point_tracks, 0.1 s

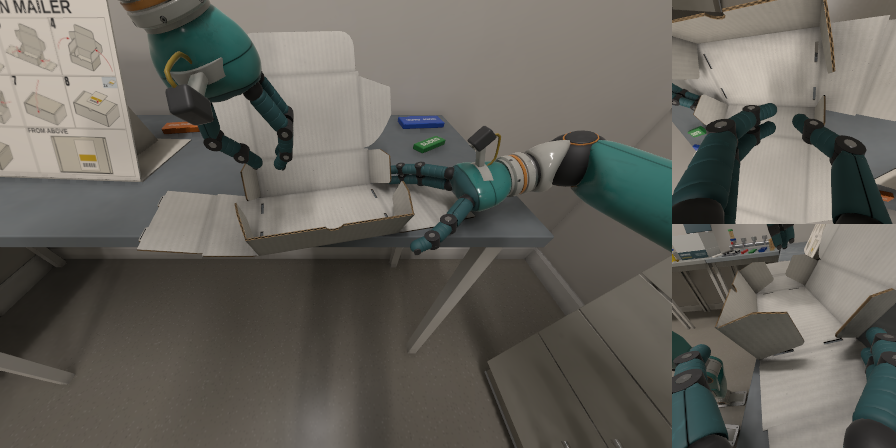R 101 -30 355, -95 25 20, -2 -67 74, 126, tips 0 -88 137, 12 91 137, -12 91 136. L -93 -91 298, 20 47 86, -98 17 13, 17, tips 0 18 146, 12 -16 148, -12 -17 148. Base. Head 0 45. Camera 1018, 0 -71 -71
0: (480.2, 182.6, 0.331)
1: (411.4, 237.5, 0.301)
2: (389.3, 179.7, 0.409)
3: (0.000, -0.088, 0.137)
4: (0.012, 0.091, 0.137)
5: (-0.012, 0.091, 0.136)
10: (201.2, 53.1, 0.195)
11: (252.0, 157.5, 0.300)
12: (278.3, 151.6, 0.296)
13: (0.000, 0.018, 0.146)
14: (0.012, -0.016, 0.148)
15: (-0.012, -0.017, 0.148)
base: (0.000, 0.000, 0.000)
head: (-0.001, 0.783)

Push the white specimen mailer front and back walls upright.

0: (482.2, 181.6, 0.331)
1: (413.7, 236.4, 0.301)
2: (390.9, 178.9, 0.409)
3: (0.000, -0.102, 0.125)
4: (0.012, 0.102, 0.128)
5: (-0.012, 0.102, 0.128)
10: (243.0, 49.0, 0.204)
11: (250.0, 156.5, 0.307)
12: (311.6, 145.8, 0.308)
13: (0.000, 0.043, 0.145)
14: (0.012, -0.042, 0.147)
15: (-0.012, -0.040, 0.146)
